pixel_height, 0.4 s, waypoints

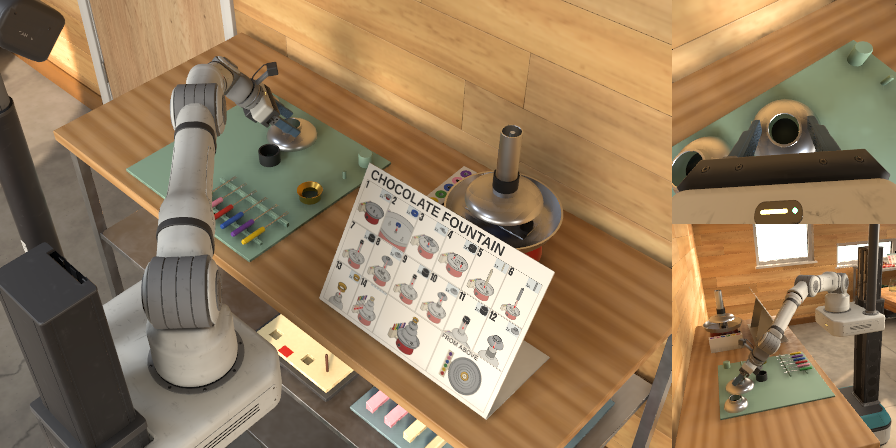R -151 1335 1779, 65 74 18, 27 0 -96, 66. Base. Camera 1384, -2 68 73, 100 3 0

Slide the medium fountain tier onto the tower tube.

R290121049500500500473
